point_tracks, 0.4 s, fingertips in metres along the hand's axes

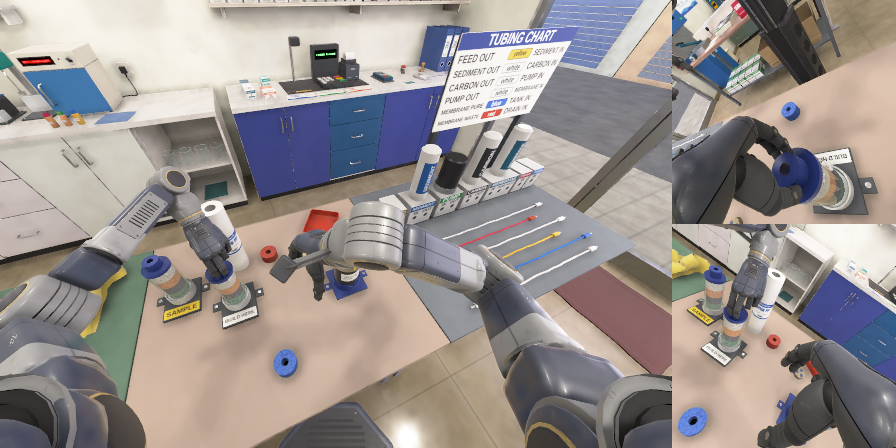R -60 104 457, -16 75 64, -52 -62 59, 83, tips 15 -2 125, 23 96 125, 6 96 125, -10 40 66, -21 39 60. L -326 116 612, 0 70 72, -69 -52 50, 34, tips 15 -20 125, 24 -69 126, 7 -69 126, -10 -43 56, -22 -42 51. Base. Head 0 46. Camera 1592, 0 -70 -72
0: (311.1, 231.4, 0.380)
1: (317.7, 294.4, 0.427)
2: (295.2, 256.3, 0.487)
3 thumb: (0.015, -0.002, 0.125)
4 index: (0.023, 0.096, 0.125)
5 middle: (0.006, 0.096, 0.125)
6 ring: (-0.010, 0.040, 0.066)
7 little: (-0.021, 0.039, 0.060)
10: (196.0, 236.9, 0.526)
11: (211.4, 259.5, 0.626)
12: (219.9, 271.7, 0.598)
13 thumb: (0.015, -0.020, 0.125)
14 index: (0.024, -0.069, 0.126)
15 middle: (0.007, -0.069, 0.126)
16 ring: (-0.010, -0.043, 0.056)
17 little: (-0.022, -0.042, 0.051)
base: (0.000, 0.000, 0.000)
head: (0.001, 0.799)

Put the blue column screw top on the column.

0: (311.3, 231.4, 0.380)
1: (317.9, 294.4, 0.427)
2: (295.3, 256.3, 0.487)
7 little: (-0.021, 0.039, 0.059)
10: (195.5, 238.2, 0.527)
11: (210.1, 260.9, 0.626)
12: (220.3, 272.6, 0.600)
13 thumb: (0.015, -0.018, 0.125)
14 index: (0.024, -0.071, 0.126)
15 middle: (0.007, -0.071, 0.126)
16 ring: (-0.011, -0.043, 0.056)
17 little: (-0.021, -0.042, 0.051)
